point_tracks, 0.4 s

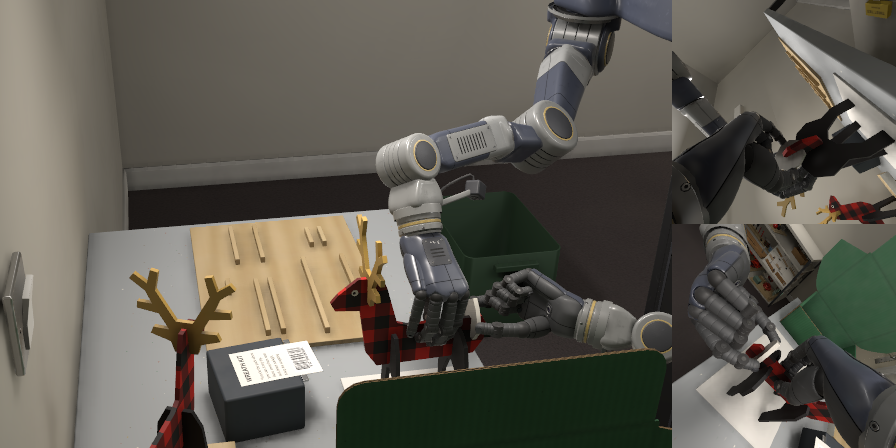R 136 149 1247, -11 89 43, 42 44 -79, 1, tips 15 38 124, 21 55 126, 4 53 126, -12 50 120, -28 50 109. L 194 126 1254, -97 8 -22, 23 48 -85, 25, tips 15 -19 124, 15 -73 125, 6 -45 63, -10 -43 56, -22 -42 51. Base. Camera 1662, 1 -89 -46
0: (449.5, 254.5, 1.195)
1: (430.9, 327.5, 1.256)
2: (438.8, 335.8, 1.239)
3: (0.015, 0.038, 0.124)
4: (0.021, 0.055, 0.126)
5: (0.004, 0.053, 0.126)
6: (-0.012, 0.050, 0.120)
7: (-0.028, 0.050, 0.109)
10: (556.1, 306.2, 1.280)
11: (482.0, 324.5, 1.234)
12: (470.0, 305.9, 1.273)
13: (0.015, -0.019, 0.124)
14: (0.015, -0.073, 0.125)
15: (0.006, -0.045, 0.063)
16: (-0.010, -0.043, 0.056)
17: (-0.022, -0.042, 0.051)
base: (0.000, 0.000, 0.000)

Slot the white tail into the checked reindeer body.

0: (449.1, 255.1, 1.195)
1: (430.9, 328.3, 1.255)
2: (438.4, 336.1, 1.239)
3: (0.014, 0.051, 0.119)
4: (0.020, 0.046, 0.122)
5: (0.004, 0.050, 0.125)
6: (-0.012, 0.049, 0.119)
7: (-0.027, 0.050, 0.109)
10: (556.1, 306.8, 1.280)
11: (483.1, 326.9, 1.232)
12: (469.0, 305.2, 1.276)
13: (0.015, -0.013, 0.124)
14: (0.016, -0.078, 0.125)
15: (0.007, -0.044, 0.063)
16: (-0.011, -0.044, 0.055)
